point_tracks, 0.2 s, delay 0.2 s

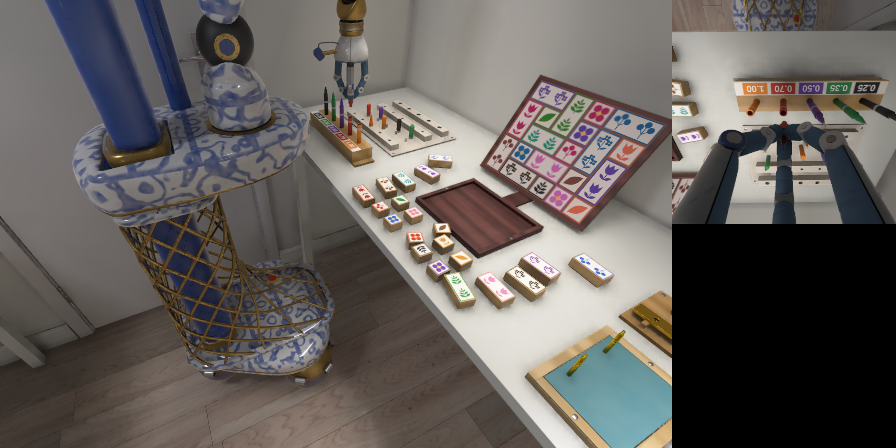R 41 -354 945, 2 75 66, 8 -66 74, 2, tips 0 -9 145, 8 4 145, -8 5 144. Base. Camera 1312, -2 -76 -65
0: (350.3, 45.6, 0.865)
1: (349.6, 95.0, 0.937)
2: (350.0, 91.8, 0.953)
3: (0.000, -0.009, 0.145)
4: (0.008, 0.004, 0.145)
5: (-0.008, 0.005, 0.144)
base: (0.000, 0.000, 0.000)

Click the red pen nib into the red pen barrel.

0: (349.7, 49.1, 0.870)
1: (348.8, 99.7, 0.932)
2: (349.6, 93.3, 0.966)
3: (0.000, 0.014, 0.129)
4: (-0.021, -0.012, 0.120)
5: (0.020, -0.012, 0.120)
